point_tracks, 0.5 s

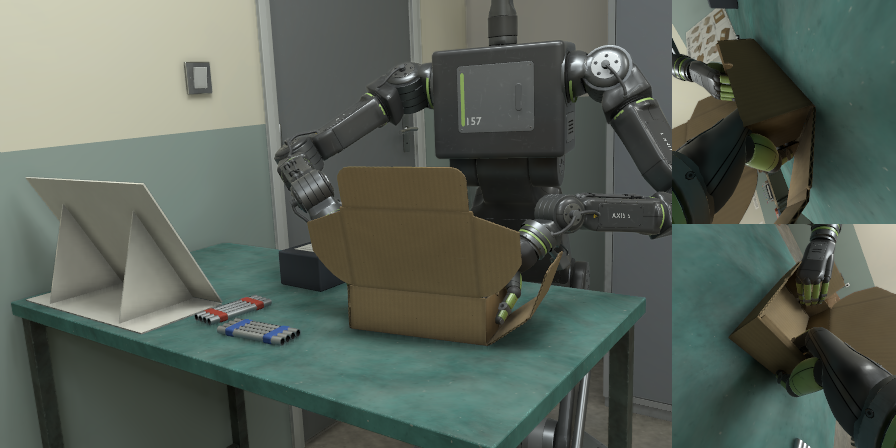R 50 139 1190, -4 100 -1, 90 3 -44, 9, tips 14 40 122, 20 64 124, 4 64 126, -12 63 121, -28 63 109. L 253 153 1089, -23 77 -60, 88 -11 -47, 0, tips 12 -35 124, 21 -47 125, 3 -46 124, -13 -45 120, -27 -49 109. Base. Camera 399, -6 -98 -19
0: (365.8, 234.0, 1.191)
1: (355.7, 301.0, 1.196)
2: (370.8, 302.4, 1.183)
3: (0.014, 0.040, 0.122)
4: (0.020, 0.064, 0.124)
5: (0.004, 0.064, 0.126)
6: (-0.012, 0.063, 0.121)
7: (-0.028, 0.063, 0.109)
10: (497.0, 258.0, 1.161)
11: (497.1, 317.0, 1.084)
12: (484.9, 317.5, 1.094)
13: (0.012, -0.035, 0.124)
14: (0.021, -0.047, 0.125)
15: (0.003, -0.046, 0.124)
16: (-0.013, -0.045, 0.120)
17: (-0.027, -0.049, 0.109)
base: (0.000, 0.000, 0.000)

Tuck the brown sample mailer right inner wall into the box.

0: (372.9, 234.3, 1.215)
1: (357.4, 298.9, 1.188)
2: (367.7, 299.8, 1.179)
3: (0.015, 0.047, 0.120)
4: (0.021, 0.058, 0.122)
5: (0.005, 0.057, 0.123)
6: (-0.012, 0.058, 0.119)
7: (-0.028, 0.062, 0.109)
10: (497.0, 258.9, 1.162)
11: (497.2, 317.6, 1.084)
12: (485.1, 318.2, 1.094)
13: (0.016, -0.069, 0.108)
14: (0.018, -0.029, 0.116)
15: (0.005, -0.039, 0.119)
16: (-0.012, -0.042, 0.118)
